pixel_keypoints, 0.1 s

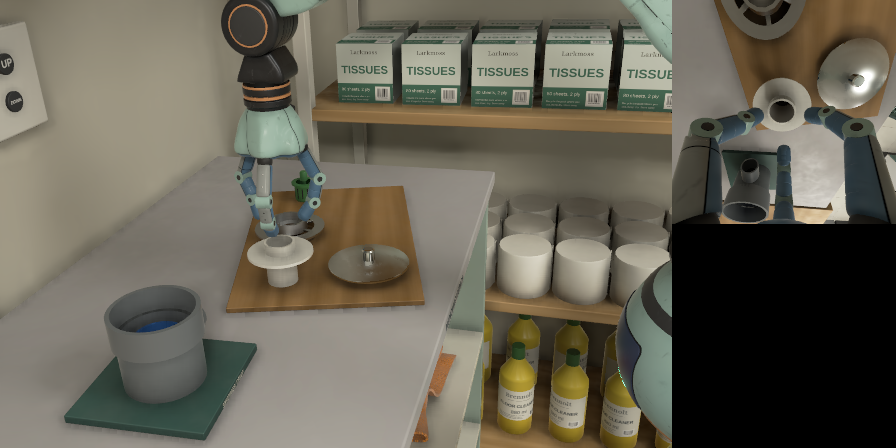R -77 -11 952, 5 91 41, 77 22 -60, 54, tips 0 -35 147, 30 17 147, -30 17 146. Base. Camera 493, -6 -91 -42

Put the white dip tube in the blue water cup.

R434359502423481501461497504t500500501i500500500m500500500 B500500500
